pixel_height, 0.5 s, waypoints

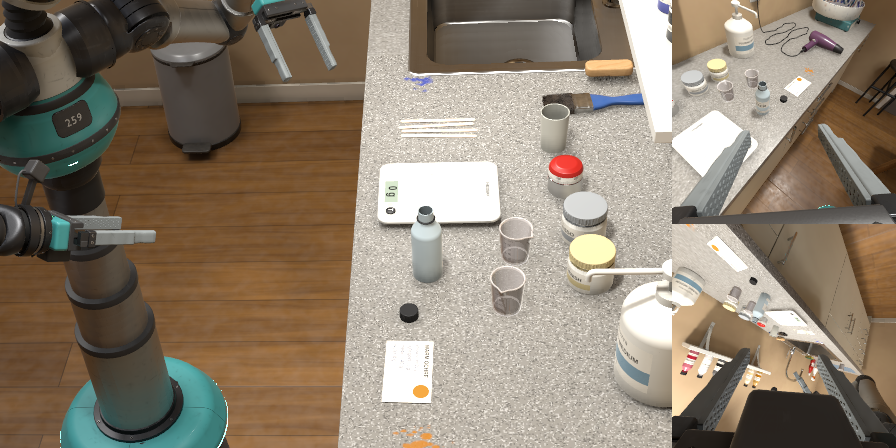R -375 1035 1198, 70 50 51, -69 26 68, 80. L -126 1029 1577, 37 60 -71, -80 -19 -57, 80. Camera 1333, -5 66 75, 100 8 0

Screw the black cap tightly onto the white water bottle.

R136225298499505509494 L315082288500505498491
